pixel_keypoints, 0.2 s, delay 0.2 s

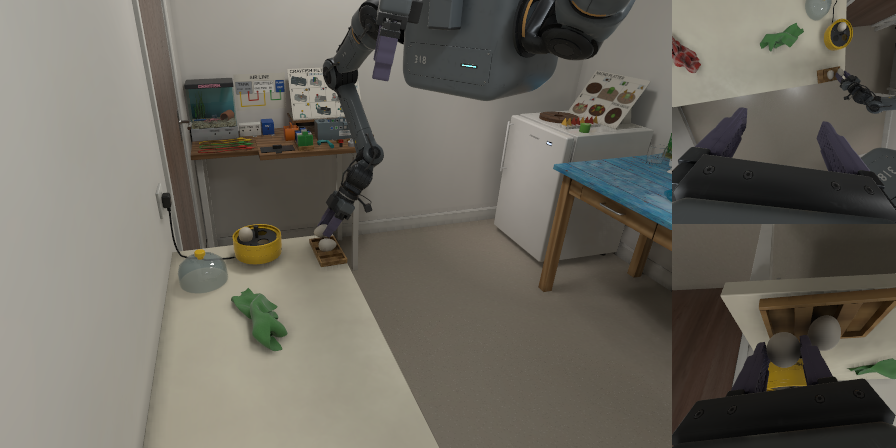R -35 16 1524, -53 81 26, 34 49 -80, 42. L 83 -290 832, -15 79 60, 9 -59 80, 94. Base. Camera 760, -1 -89 -45

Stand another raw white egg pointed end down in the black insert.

R497448470475487474485501489 L559153500 B500500500
